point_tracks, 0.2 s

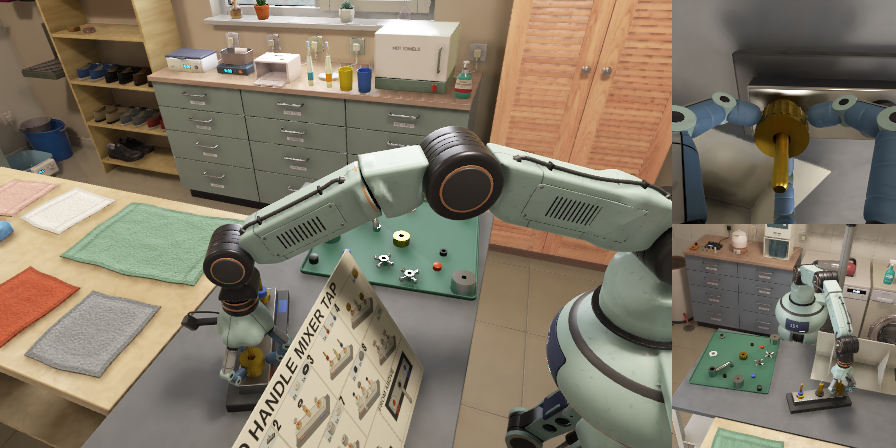R -152 254 805, 2 82 57, 44 -52 74, 45, tips 0 -30 133, 25 16 132, -27 16 132. Base. Camera 738, -5 -81 -59
0: (242.6, 315.8, 0.737)
1: (241.4, 375.8, 0.781)
2: (261.7, 349.2, 0.829)
3: (0.000, -0.030, 0.133)
4: (0.025, 0.016, 0.132)
5: (-0.027, 0.016, 0.132)
base: (0.000, 0.000, 0.000)

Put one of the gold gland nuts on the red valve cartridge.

0: (242.4, 316.0, 0.737)
1: (250.2, 377.2, 0.778)
2: (253.6, 347.9, 0.832)
4: (0.025, 0.015, 0.132)
5: (-0.026, 0.016, 0.132)
